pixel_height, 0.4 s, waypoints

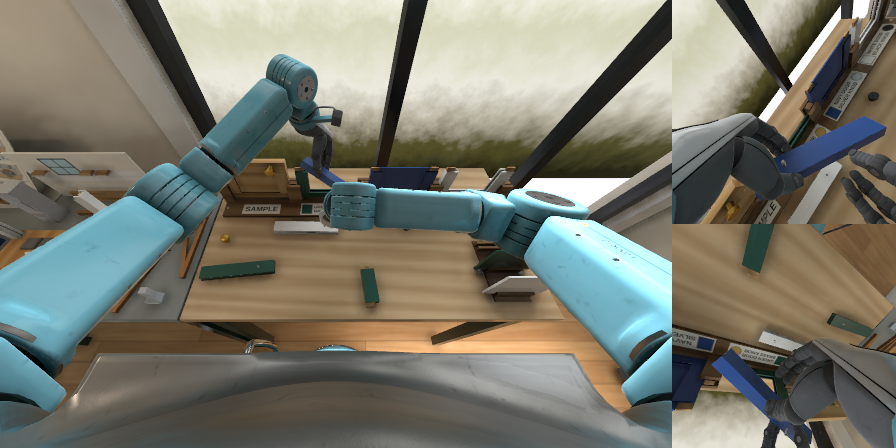R 7 421 368, 11 31 94, -50 84 -22, 34, tips 15 22 124, 24 71 126, 6 71 125. L -39 404 442, -4 93 -36, -28 -36 -89, 30, tips 16 -24 124, 23 -70 126, 7 -68 125. Base. Head 0 56. Camera 631, 0 83 56, 100 0 0

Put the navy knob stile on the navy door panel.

R339193207500497500501t500500500i500500500m500500500 L320168228500500500485t504460482i499523492m499519492 B500500500
